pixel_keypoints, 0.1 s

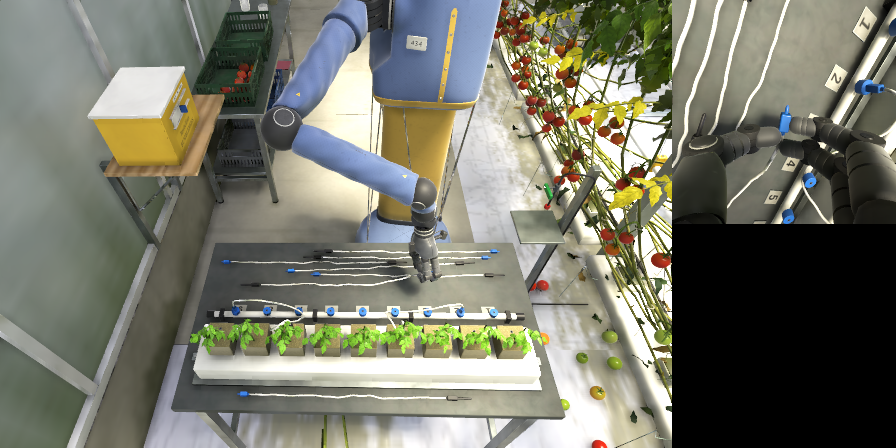R 293 172 1404, 11 81 57, 32 52 -79, 2, tips 0 -15 158, 15 15 160, -15 5 160. Base. Camera 2056, -4 -64 -77

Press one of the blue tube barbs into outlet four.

R583529499583572490585575495t500505498i500495498m500496498 B500500500
